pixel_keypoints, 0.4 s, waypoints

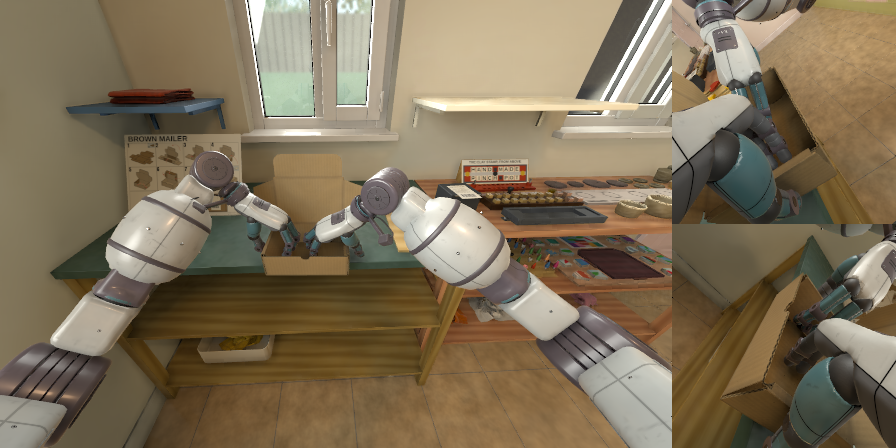R 1 79 659, 6 60 80, -100 -2 9, 116, tips 21 -10 153, 30 126 155, 6 126 154. L -167 74 642, 1 81 58, -100 1 1, 36, tips 21 -29 154, 30 -86 154, 6 -86 154. Base. Head -3 33. Camera 444, 0 -85 -53

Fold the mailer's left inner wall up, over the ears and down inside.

R494515529522548518481552525t500500499i507473504m500500500 L431484509434538508443538508t502475493i499513497m500508498 B500500500 E500501
